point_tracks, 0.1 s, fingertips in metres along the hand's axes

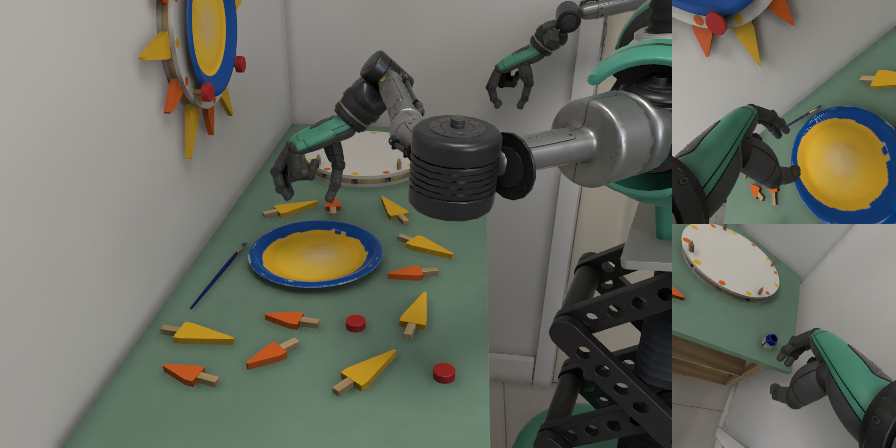R 398 -279 1605, 3 89 46, -92 -15 35, 34, tips 15 22 124, 24 72 126, 7 71 125, -10 40 66, -21 39 60. L -43 -50 1120, -8 94 33, 99 10 -5, 50, tips 15 -14 124, 24 -79 126, 6 -80 125, -10 -40 66, -21 -39 59. Base. Camera 603, -3 -89 -46
0: (513.0, 49.2, 1.550)
1: (520.3, 102.6, 1.596)
2: (496.4, 100.4, 1.615)
3 thumb: (0.015, 0.022, 0.124)
4 index: (0.024, 0.072, 0.126)
5 middle: (0.007, 0.071, 0.125)
6 ring: (-0.010, 0.040, 0.066)
7 little: (-0.021, 0.039, 0.060)
10: (313.7, 117.5, 1.081)
11: (330.1, 194.0, 1.119)
12: (286.5, 189.4, 1.122)
13 thumb: (0.015, -0.014, 0.124)
14 index: (0.024, -0.079, 0.126)
15 middle: (0.006, -0.080, 0.125)
16 ring: (-0.010, -0.040, 0.066)
17 little: (-0.021, -0.039, 0.059)
base: (0.000, 0.000, 0.000)

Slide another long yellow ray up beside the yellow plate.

0: (513.0, 49.2, 1.550)
1: (520.3, 102.6, 1.596)
2: (496.5, 100.4, 1.615)
4 index: (0.023, 0.072, 0.125)
6 ring: (-0.010, 0.040, 0.065)
7 little: (-0.021, 0.039, 0.059)
10: (305.0, 123.6, 1.049)
11: (325.1, 199.7, 1.095)
12: (279.8, 198.9, 1.088)
16 ring: (-0.010, -0.040, 0.067)
17 little: (-0.021, -0.039, 0.060)
